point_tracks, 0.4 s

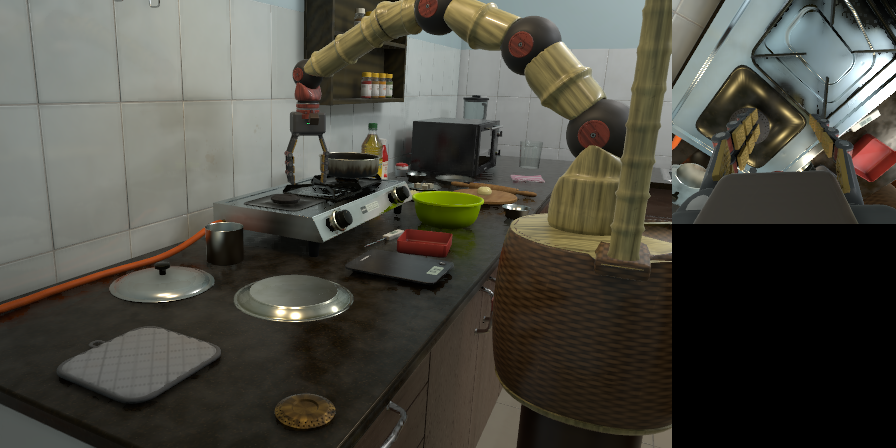R -80 -133 1553, -2 97 24, 96 -6 29, 81. Base. Camera 425, 2 -97 -25
0: (306.7, 132.7, 1.524)
1: (289.1, 176.4, 1.539)
2: (323.8, 175.2, 1.568)
base: (0.000, 0.000, 0.000)

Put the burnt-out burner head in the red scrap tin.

0: (284.0, 134.4, 1.479)
1: (263.0, 179.4, 1.491)
2: (304.7, 178.1, 1.525)
